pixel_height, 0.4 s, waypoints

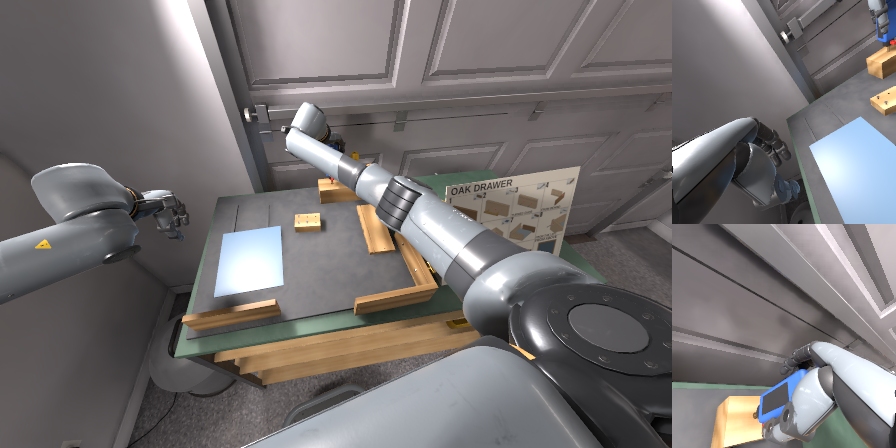R -27 446 699, 7 100 5, 40 -8 91, 66, tips 17 5 124, 27 88 125, 6 89 124, -16 88 121. L -364 397 337, 0 100 1, 32 1 -95, 30, tips 17 -24 123, 26 -70 125, 6 -70 124, -15 -70 121. Base. Camera 635, 0 75 66, 100 0 0

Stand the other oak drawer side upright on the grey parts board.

R326136274500500500499t500500500i500500500m500500500r500500500 L178227238500500500501t500500500i500500500m500500501r500500500 B500500500
